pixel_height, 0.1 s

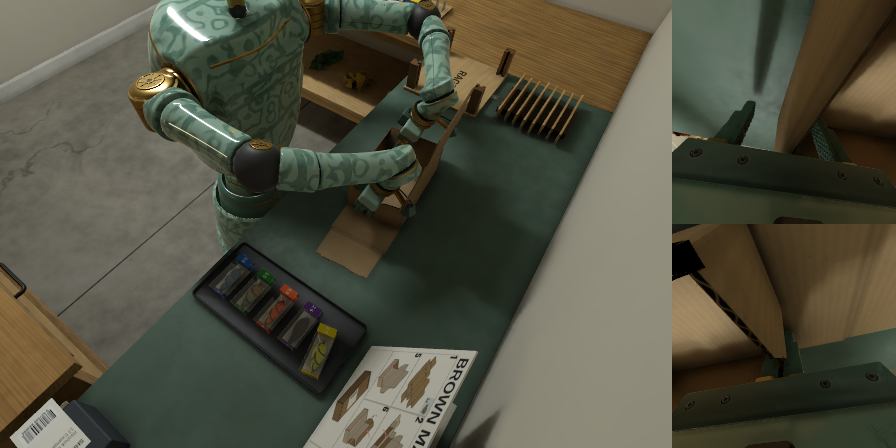R 66 799 602, -32 93 19, -52 0 -86, 2. L 178 787 804, -31 94 16, -50 -1 -87, 73. Base. Camera 817, 0 82 57, 100 0 0

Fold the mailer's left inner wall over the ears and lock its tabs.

R359207009503500505498 L399146028500500500460 B500500500
